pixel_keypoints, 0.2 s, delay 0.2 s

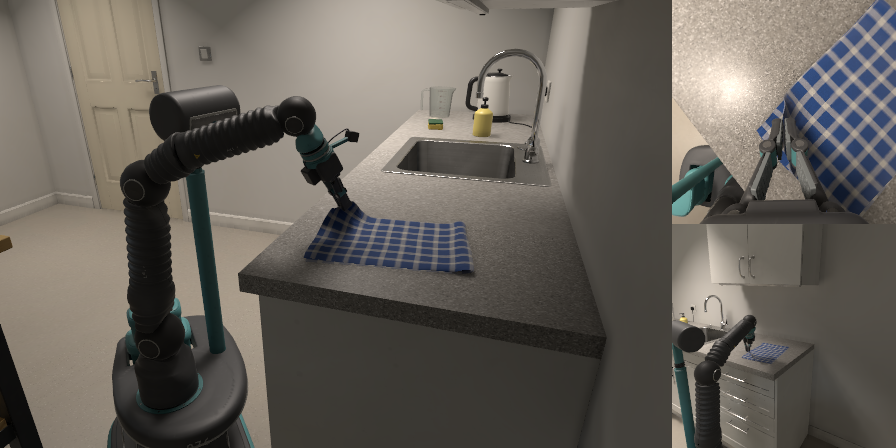R 17 -50 1059, 41 71 57, 56 29 -77, 2. Camera 1333, -1 -92 -39

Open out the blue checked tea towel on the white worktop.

R484397480505459477508462482
